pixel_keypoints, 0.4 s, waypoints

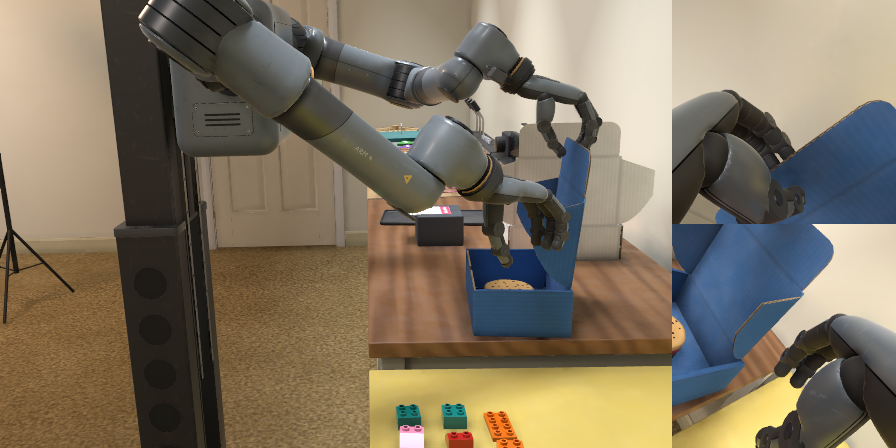R 270 34 989, 27 90 35, 85 -39 35, 49, tips 16 14 123, 26 79 124, 6 80 125, -16 80 121. L 397 -131 1157, 27 94 22, -96 23 18, 22, tips 17 -29 123, 25 -67 124, 6 -69 124, -14 -66 121. Base. Camera 1247, -4 -97 -25

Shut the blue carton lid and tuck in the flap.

R670419500666549499704518501t500500500i500500500m500500500r500500500 L718285501722392501742385502t500498501i500505500m500508500r501509499 B500500500
